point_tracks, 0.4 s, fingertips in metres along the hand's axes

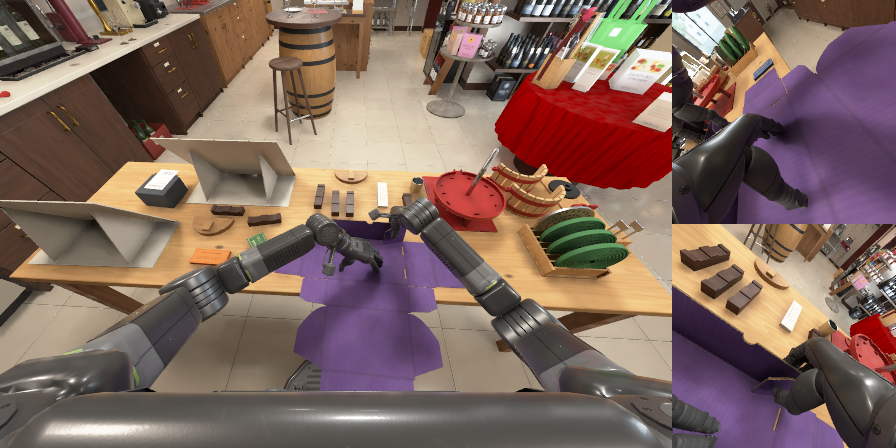R 191 25 756, -1 64 77, 9 -76 64, 19, tips 15 30 123, 21 64 125, 4 64 125, -12 63 122, -28 65 109. L 75 143 715, 3 61 79, -100 2 3, 96, tips 15 11 122, 21 -106 124, 4 -106 126, -13 -107 122, -28 -104 102. Base. Head 0 52. Camera 1465, 0 -62 -78
0: (399.9, 205.4, 0.664)
1: (392.2, 235.0, 0.743)
2: (391.3, 226.0, 0.768)
3 thumb: (0.015, 0.030, 0.123)
4 index: (0.021, 0.064, 0.125)
5 middle: (0.004, 0.064, 0.125)
6 ring: (-0.012, 0.063, 0.122)
7 little: (-0.028, 0.065, 0.109)
10: (360.7, 248.2, 0.620)
11: (340.3, 268.1, 0.716)
12: (376.7, 267.7, 0.713)
13 thumb: (0.015, 0.011, 0.122)
14 index: (0.021, -0.106, 0.124)
15 middle: (0.004, -0.106, 0.126)
16 ring: (-0.013, -0.107, 0.122)
17 little: (-0.028, -0.104, 0.102)
base: (0.000, 0.000, 0.000)
head: (0.000, 0.900)

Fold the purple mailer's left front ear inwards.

0: (405.2, 189.6, 0.614)
1: (396.3, 222.9, 0.694)
2: (395.4, 214.1, 0.718)
3 thumb: (0.015, 0.030, 0.124)
4 index: (0.021, 0.062, 0.125)
5 middle: (0.004, 0.063, 0.125)
6 ring: (-0.012, 0.061, 0.122)
7 little: (-0.027, 0.064, 0.109)
10: (360.4, 251.0, 0.630)
11: (339.5, 270.7, 0.724)
12: (375.4, 270.4, 0.723)
13 thumb: (0.019, 0.008, 0.123)
15 middle: (0.002, -0.108, 0.127)
